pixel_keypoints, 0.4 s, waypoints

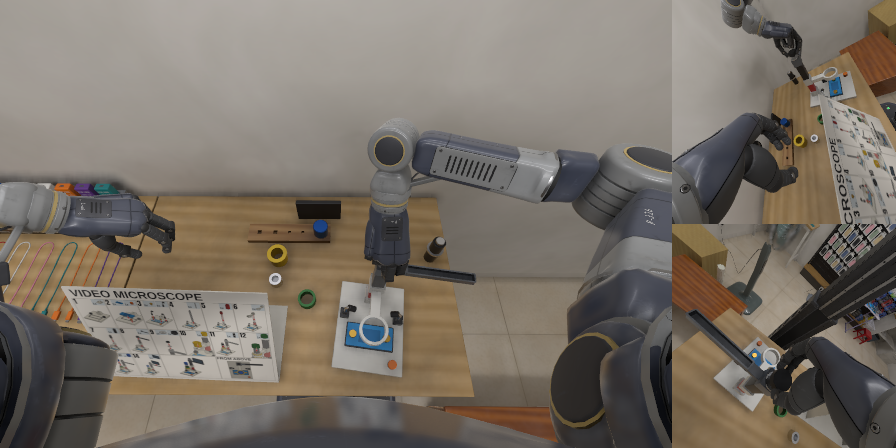R 103 64 590, -1 37 93, 4 93 -37, 28, tips 15 26 124, 24 68 125, 6 69 125, -10 43 56, -22 41 51. L -331 43 529, 0 49 87, -93 32 -18, 34, tips 15 -22 124, 24 -71 126, 6 -71 125, -10 -40 66, -21 -39 60. Base. Head 0 60. Camera 853, 0 -49 -87

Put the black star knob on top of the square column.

R564519508549536502551561511t502521494i499490497m500489496r500500500l501500500 L269482500300541501328528499t499500500m500499500r500500500l500500500 B500500500 E500500
